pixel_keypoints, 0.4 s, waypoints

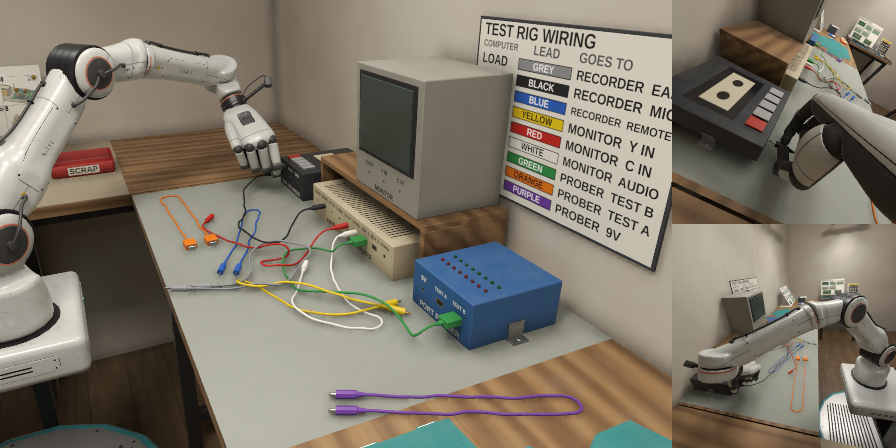R -165 -123 1493, 21 84 50, 44 38 -82, 0, tips 25 52 154, 27 78 156, 9 64 89, -14 61 79, -31 60 72. Base. Camera 519, 0 -92 -40

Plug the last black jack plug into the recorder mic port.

R426364501436425501439430501t502511494i501489493m500500500r500500500l501500500 B500500500
